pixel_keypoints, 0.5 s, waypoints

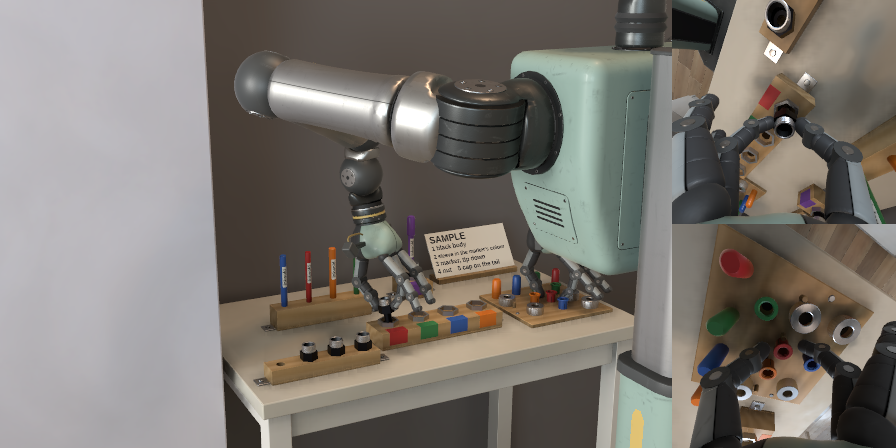R 427 134 1807, 9 97 22, 81 6 -59, 32, tips 0 -26 145, 23 103 129, 0 24 146, -23 103 129. L 89 139 1638, 19 97 14, -79 7 61, 21, tips 0 21 145, 23 -79 144, 0 -18 146, -23 -79 144. Base. Camera 647, -2 -96 -27

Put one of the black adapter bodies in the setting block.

R711512500700597501727602499t500499500i500500500m500500500r500500500 L540523498542619499555620504t500489497i500500500m500516494r500500500 B500500500
